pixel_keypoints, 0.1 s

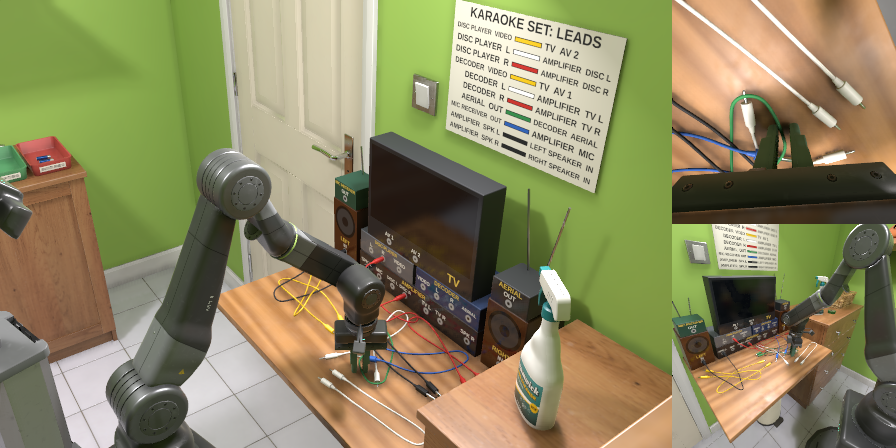R 53 316 1475, 0 82 57, -100 1 -1, 13. Base. Camera 1822, -1 -87 -49

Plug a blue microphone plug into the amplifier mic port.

R524651500530710500515710500
